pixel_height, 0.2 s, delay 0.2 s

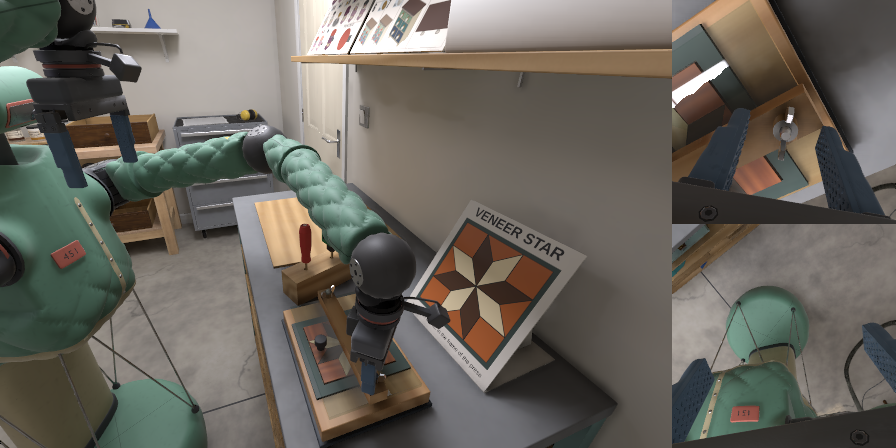R -344 143 471, 0 100 0, -2 0 -100, 110. L 64 457 365, 0 100 0, -39 0 -92, 50. Camera 553, 0 45 89, 100 0 0

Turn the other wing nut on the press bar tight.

R103164410500500500500 L372374089500500500500
